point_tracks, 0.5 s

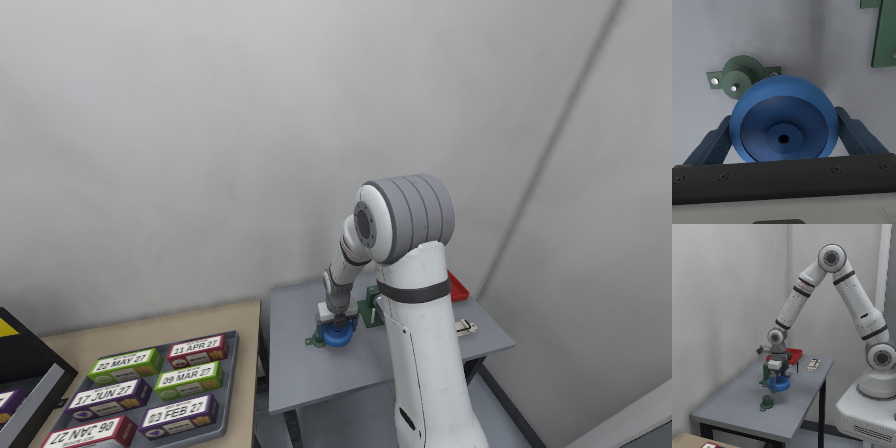R 4 341 718, -1 85 52, 97 -11 20, 100. Camera 744, 0 -86 -52
0: (336.6, 304.5, 0.656)
1: (317.7, 333.4, 0.706)
2: (353.9, 325.6, 0.731)

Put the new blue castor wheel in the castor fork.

0: (385.4, 321.3, 0.622)
1: (363.6, 350.1, 0.673)
2: (397.1, 341.9, 0.695)
